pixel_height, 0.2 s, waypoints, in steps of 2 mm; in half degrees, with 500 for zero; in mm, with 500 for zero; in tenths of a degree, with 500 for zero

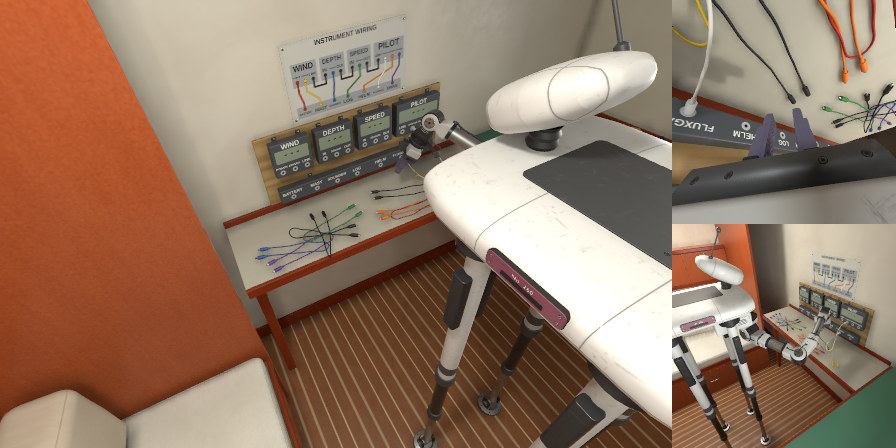R 158 789 1129, -50 86 8, -17 -1 -99, 25. Base. Camera 1705, -7 68 73, 99 11 0

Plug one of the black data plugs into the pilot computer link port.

R387174442500478499500 B500500500
